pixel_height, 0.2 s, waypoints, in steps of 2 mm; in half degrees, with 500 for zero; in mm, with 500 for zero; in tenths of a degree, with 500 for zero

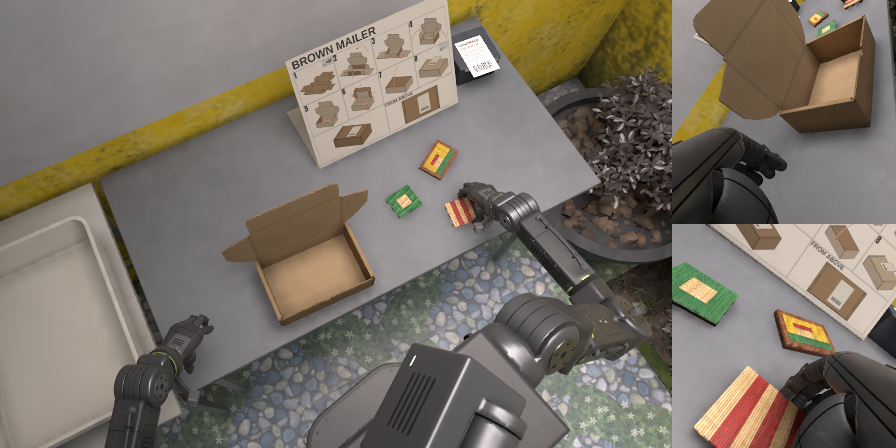R 325 1257 518, -8 100 -3, -34 0 94, 60, tips 13 3 104, 18 76 105, 3 76 105, -11 76 102, -23 72 92. L -277 1117 160, 0 100 0, -33 0 -94, 79, tips 13 7 104, 17 -83 106, 3 -86 106, -10 -86 102, -23 -82 89. Base. Camera 2050, 0 93 36, 100 0 0

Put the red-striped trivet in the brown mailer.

R468203417500500500485t500521499i500488500m500494499r501496500l500500500 L198347467500500500501t499499500i500498500m500500500r500500500l499498499 B500500500
